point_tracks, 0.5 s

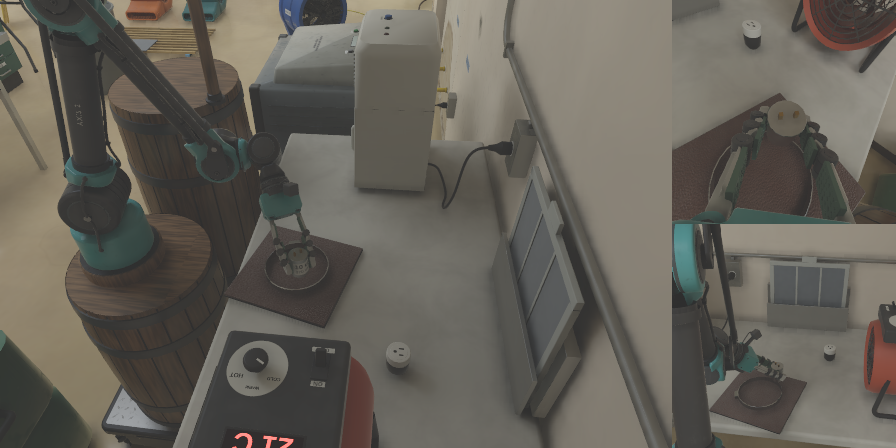R -80 83 995, 31 95 -10, -93 27 -26, 39. Camera 828, -3 -74 -67
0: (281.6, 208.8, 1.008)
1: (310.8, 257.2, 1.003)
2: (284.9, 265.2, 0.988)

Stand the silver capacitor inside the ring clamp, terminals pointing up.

0: (276.2, 196.1, 1.059)
1: (296.3, 244.4, 1.051)
2: (288.0, 247.0, 1.045)
